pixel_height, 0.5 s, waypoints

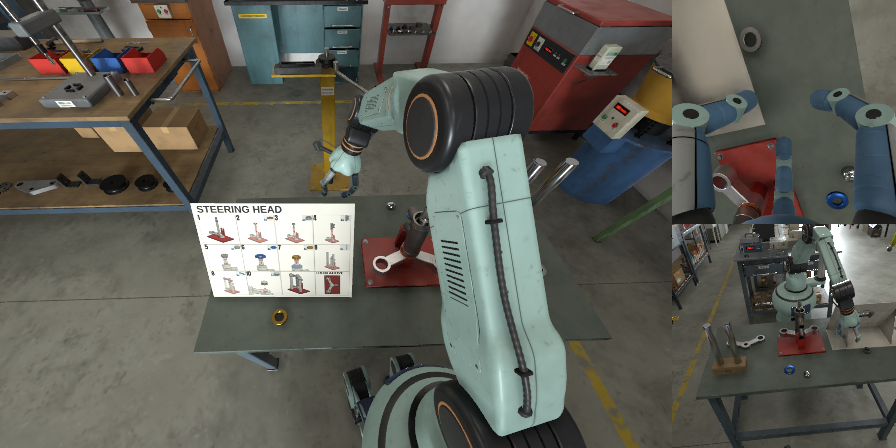R -8 553 541, -32 95 -6, 69 28 67, 58, tips 0 -37 147, 32 18 146, -32 18 146. Base. Camera 734, 0 81 59, 100 0 0

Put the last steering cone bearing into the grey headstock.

R296225054487519460501t500500500i500500501m500500501 B500500500
